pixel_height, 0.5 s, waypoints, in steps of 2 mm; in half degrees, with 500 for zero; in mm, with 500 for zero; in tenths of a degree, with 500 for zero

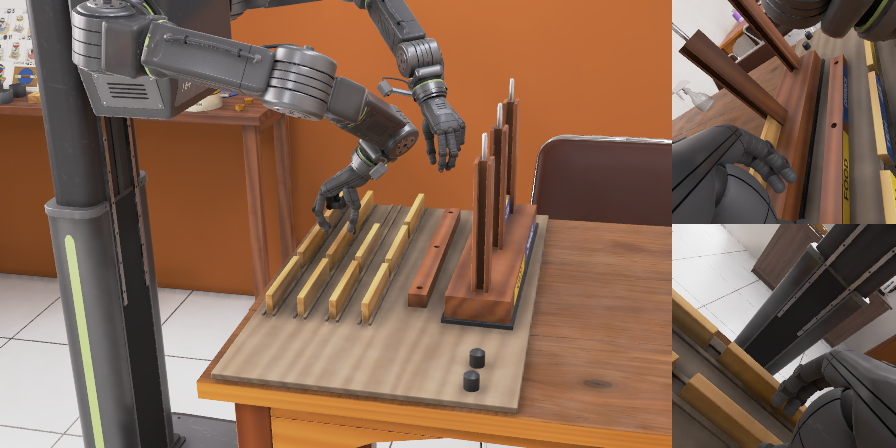R -18 644 1574, -1 100 0, -96 -1 26, 30, tips 13 18 104, 20 60 105, 5 61 105, -8 34 55, -18 33 51. L 171 567 1682, 1 100 0, -40 1 92, 30, tips 12 -18 104, 20 -60 105, 5 -61 105, -9 -34 55, -18 -32 50. Base. Camera 1479, -1 38 93, 100 3 0

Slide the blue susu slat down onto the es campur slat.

R339239403500499499486t500507500i500492500m500492500r499500500l500501500 L428163454501531501501t500500500i500500500m500500500r500500500l500499500 B500500500
